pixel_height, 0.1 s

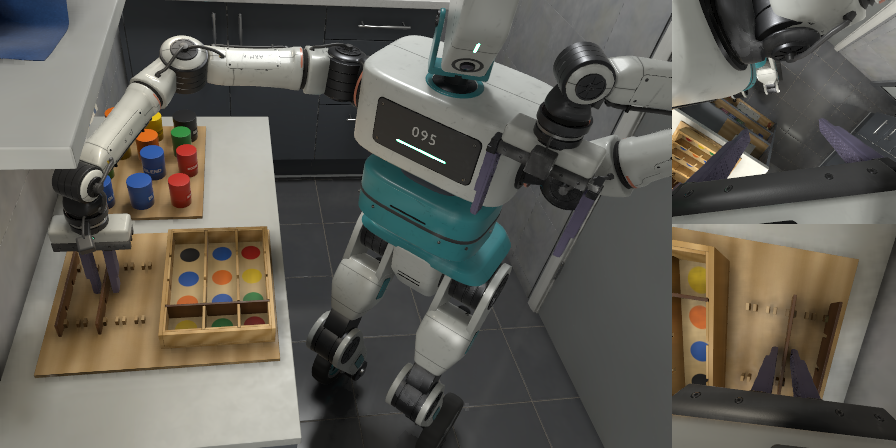R -361 879 722, -1 100 0, -99 0 -14, 23. L 336 578 642, 0 100 0, 80 0 -59, 128. Base. Camera 911, 6 68 73, 100 -9 0

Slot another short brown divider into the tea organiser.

R105284033500500500500
